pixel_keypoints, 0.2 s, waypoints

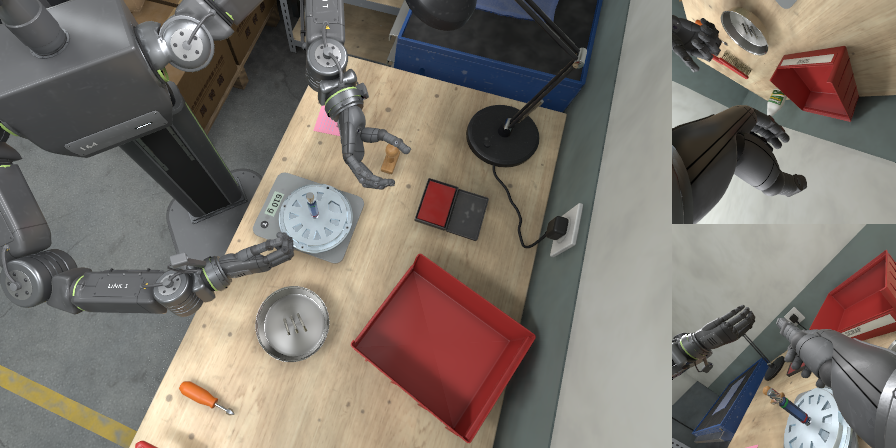R -119 2 722, 41 -86 30, 91 37 -18, 0, tips 54 81 67, 19 65 87, 4 67 92, -11 63 88, -26 55 76. L 96 -94 633, 84 46 -29, 41 -88 -24, 44, tips 13 -11 105, 18 -67 105, 3 -67 105, -10 -68 102, -23 -69 92. Camera 845, -5 -35 -94

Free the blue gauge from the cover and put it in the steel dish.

R409583507t500500499i500500500m500500500r500500500 L496367502566386501550436500i500500500m500500500r500500500
